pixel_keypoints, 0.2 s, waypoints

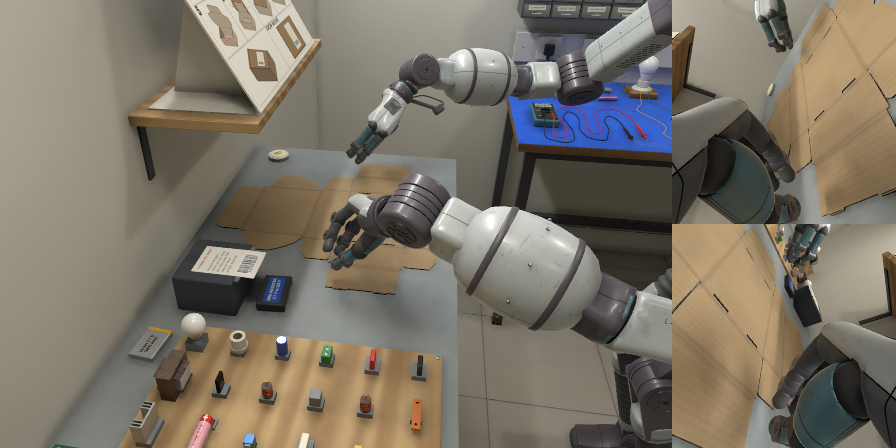R 60 -176 1391, -56 66 51, -34 37 -86, 9, tips 22 43 152, 30 71 154, 6 75 154. L 5 53 1006, -53 65 55, 9 68 -72, 16, tips 22 -39 153, 30 -75 155, 6 -75 155. Base. Camera 1467, -1 -84 -55

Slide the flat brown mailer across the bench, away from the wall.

R549343503523393505519399500t499496501i500503501m500502501 L528480529491547532491532526t500498499i500499500m500499500 B500500500
